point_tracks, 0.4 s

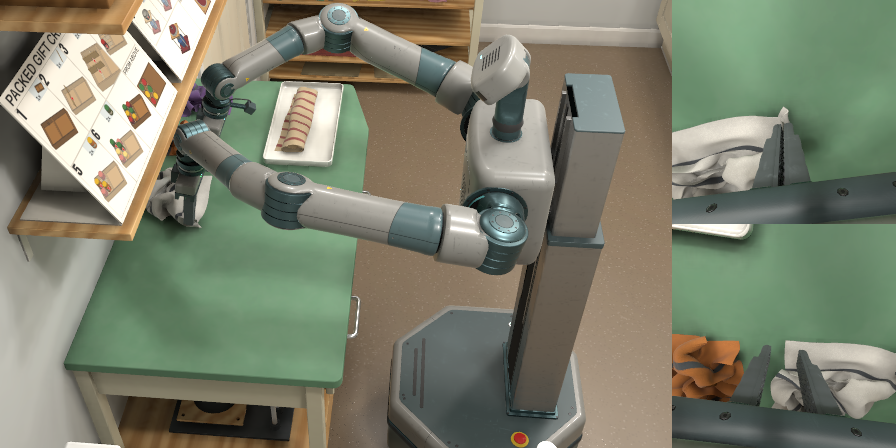R -335 -166 2139, -20 70 69, -10 68 -72, 37. L -367 -14 2014, -16 71 69, -11 68 -72, 3. Base. Camera 2195, -2 -73 -69
0: (213.0, 125.2, 2.056)
1: (211.0, 153.9, 2.159)
2: (206.3, 167.3, 2.118)
10: (189.8, 181.7, 1.931)
11: (187.3, 220.4, 2.006)
12: (189.4, 214.3, 2.022)
base: (0.000, 0.000, 0.000)

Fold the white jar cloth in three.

0: (204.2, 132.0, 2.049)
1: (206.0, 161.2, 2.152)
2: (201.2, 174.8, 2.111)
10: (187.5, 187.1, 1.918)
11: (186.7, 226.4, 1.993)
12: (189.0, 219.8, 2.010)
